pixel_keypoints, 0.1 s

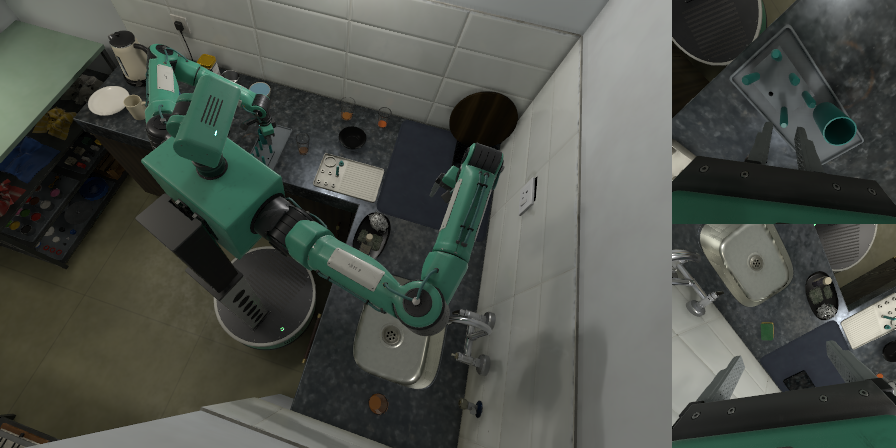R 333 -57 992, -4 42 90, -79 -57 23, 110. L -309 -386 1571, -3 42 91, -41 -83 38, 30. Base. Camera 2223, 4 -42 -91

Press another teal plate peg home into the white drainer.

R629436499 L428346501 B500500500
